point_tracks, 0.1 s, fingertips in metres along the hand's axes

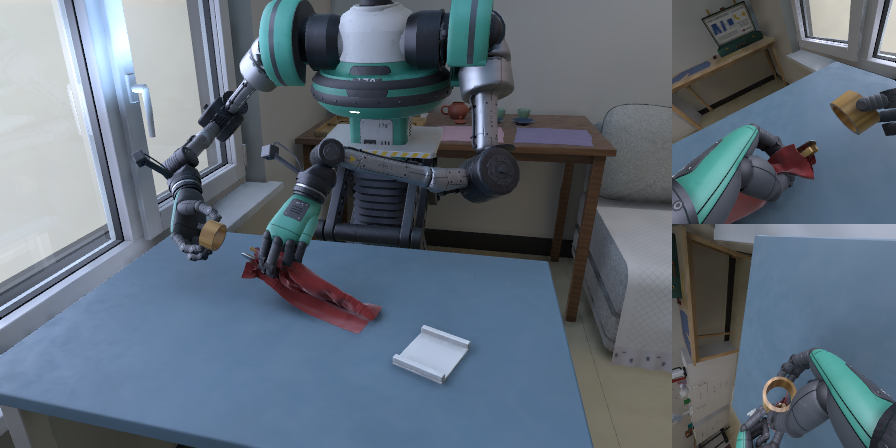R -234 19 908, 73 26 -63, -36 93 -4, 45, tips 15 15 125, 24 75 126, 5 75 125, -10 43 56, -22 42 51. L -112 77 892, -24 85 47, 34 -38 86, 5, tips 15 -37 123, 24 -57 125, 6 -57 125, -10 -43 56, -22 -42 51. Base. Camera 478, -3 -92 -39
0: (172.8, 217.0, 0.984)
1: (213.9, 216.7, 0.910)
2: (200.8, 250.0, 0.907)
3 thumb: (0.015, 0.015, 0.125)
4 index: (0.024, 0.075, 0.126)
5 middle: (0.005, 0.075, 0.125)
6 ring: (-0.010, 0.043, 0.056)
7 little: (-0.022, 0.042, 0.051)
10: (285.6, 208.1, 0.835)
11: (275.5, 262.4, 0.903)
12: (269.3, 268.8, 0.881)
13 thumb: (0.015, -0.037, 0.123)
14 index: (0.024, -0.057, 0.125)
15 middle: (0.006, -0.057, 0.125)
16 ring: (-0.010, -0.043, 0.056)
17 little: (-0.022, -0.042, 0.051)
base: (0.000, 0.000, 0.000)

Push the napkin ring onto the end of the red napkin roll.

0: (181.5, 222.9, 0.986)
1: (221.4, 226.0, 0.911)
2: (211.7, 251.8, 0.909)
3 thumb: (0.016, 0.033, 0.121)
4 index: (0.024, 0.066, 0.124)
5 middle: (0.005, 0.067, 0.123)
6 ring: (-0.011, 0.043, 0.056)
7 little: (-0.021, 0.041, 0.052)
10: (285.8, 208.3, 0.835)
11: (274.8, 263.1, 0.900)
12: (269.8, 268.2, 0.883)
13 thumb: (0.016, -0.046, 0.120)
14 index: (0.023, -0.052, 0.123)
15 middle: (0.006, -0.053, 0.123)
